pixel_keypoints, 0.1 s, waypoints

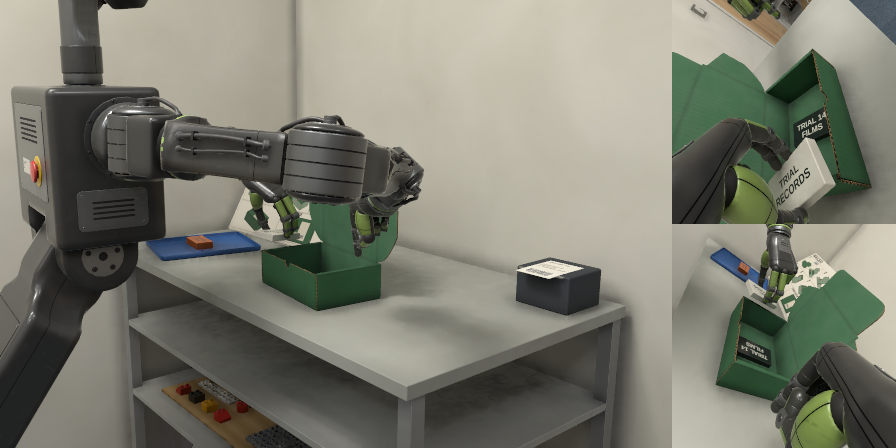R 43 47 1270, -7 89 46, -23 -46 86, 0, tips 21 44 80, 18 47 124, 6 43 74, -10 41 67, -22 39 60. L -128 12 1554, 21 91 36, -79 -6 61, 48, tips 15 -15 124, 24 -79 126, 6 -76 125, -10 -43 56, -22 -42 51. Base. Camera 442, 0 -98 -20

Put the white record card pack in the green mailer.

R529448499524542500521534500t500500500i500500500m500500500r500500500l501500501 L456439464464516461479520460t502477496i498514498m500509498r500500500l500500500 B500500500
